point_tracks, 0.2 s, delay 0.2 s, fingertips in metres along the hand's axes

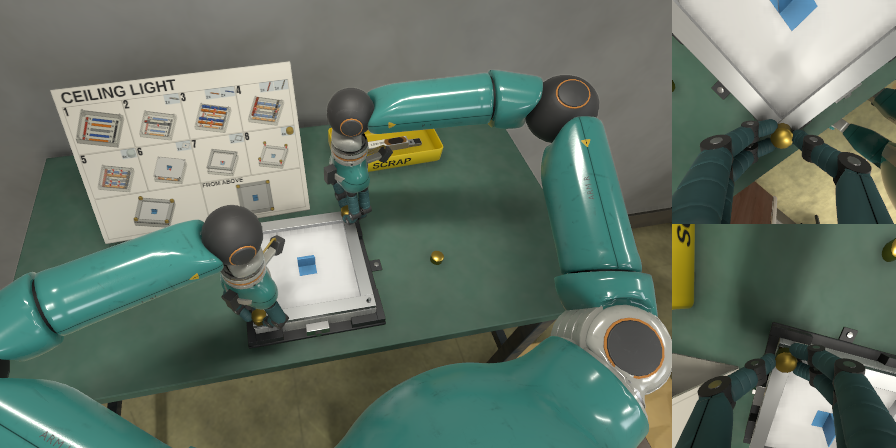R 22 -31 846, 0 58 81, 49 71 -51, 14, tips 0 -16 145, 12 14 146, -12 16 146. L -125 149 715, 0 58 82, 84 44 -31, 15, tips 0 16 145, 12 -15 146, -12 -16 145. Base. Camera 738, 1 -59 -81
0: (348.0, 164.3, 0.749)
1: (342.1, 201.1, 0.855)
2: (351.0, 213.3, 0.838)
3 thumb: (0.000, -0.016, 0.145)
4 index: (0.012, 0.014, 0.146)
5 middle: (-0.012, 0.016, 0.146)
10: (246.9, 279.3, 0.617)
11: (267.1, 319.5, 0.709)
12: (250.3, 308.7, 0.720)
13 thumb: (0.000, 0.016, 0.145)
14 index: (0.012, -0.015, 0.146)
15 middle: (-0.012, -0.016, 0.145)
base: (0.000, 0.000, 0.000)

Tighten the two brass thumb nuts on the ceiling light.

0: (348.9, 164.9, 0.748)
1: (349.1, 203.7, 0.851)
2: (345.3, 211.5, 0.840)
3 thumb: (0.000, -0.005, 0.141)
4 index: (0.012, 0.007, 0.144)
5 middle: (-0.012, 0.006, 0.143)
10: (245.7, 280.3, 0.616)
11: (257.4, 320.8, 0.708)
12: (257.3, 309.1, 0.719)
13 thumb: (0.000, 0.002, 0.139)
14 index: (0.012, -0.005, 0.142)
15 middle: (-0.012, -0.006, 0.142)
